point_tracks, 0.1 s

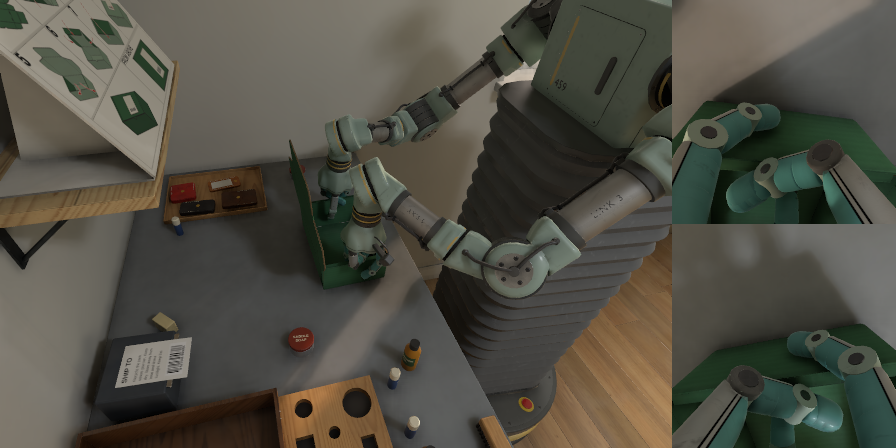R -14 -49 1013, -13 63 77, 87 44 -22, 33, tips 0 31 105, 13 4 148, -26 13 150. L 50 105 844, -7 77 63, -56 50 -67, 35, tips 0 -29 102, 16 -3 147, -30 -14 149. Base. Camera 696, 2 -74 -67
0: (335.7, 172.8, 0.921)
1: (321.6, 200.8, 1.019)
2: (338.4, 209.2, 1.007)
3: (0.000, 0.031, 0.105)
4: (0.013, 0.004, 0.148)
5: (-0.026, 0.013, 0.150)
10: (363.3, 229.0, 0.769)
11: (350.6, 276.7, 0.826)
12: (363.3, 262.5, 0.863)
13: (0.000, -0.029, 0.102)
14: (0.016, -0.003, 0.147)
15: (-0.030, -0.014, 0.149)
base: (0.000, 0.000, 0.000)

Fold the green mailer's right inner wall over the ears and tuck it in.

0: (336.5, 178.8, 0.935)
1: (325.4, 207.0, 1.032)
2: (337.4, 213.0, 1.023)
3: (0.000, 0.021, 0.122)
4: (0.001, 0.014, 0.145)
10: (362.3, 233.2, 0.774)
11: (352.0, 278.5, 0.835)
12: (361.3, 268.0, 0.863)
13: (0.000, -0.022, 0.114)
14: (0.015, -0.003, 0.147)
